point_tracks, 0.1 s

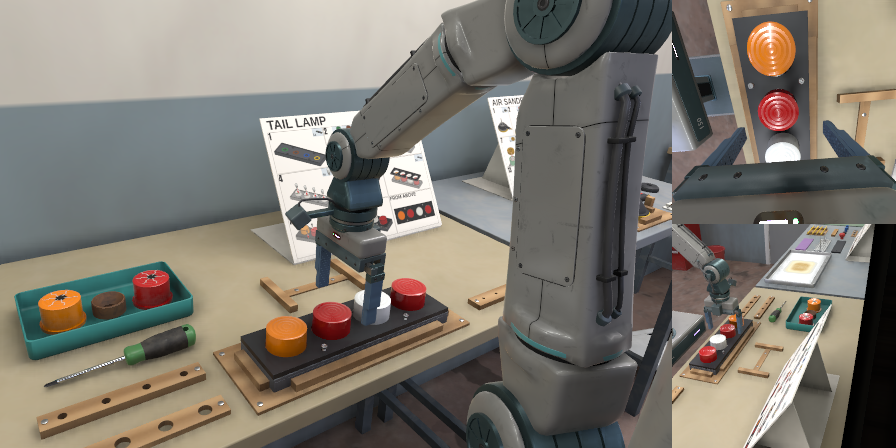R 13 110 784, -7 92 39, -57 -36 74, 110. Base. Camera 1351, 6 -92 -40
0: (350.2, 223.2, 0.737)
1: (370.0, 316.6, 0.737)
2: (320.0, 276.8, 0.832)
base: (0.000, 0.000, 0.000)

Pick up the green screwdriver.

0: (322.6, 216.6, 0.731)
1: (338.3, 312.0, 0.727)
2: (291.4, 272.0, 0.822)
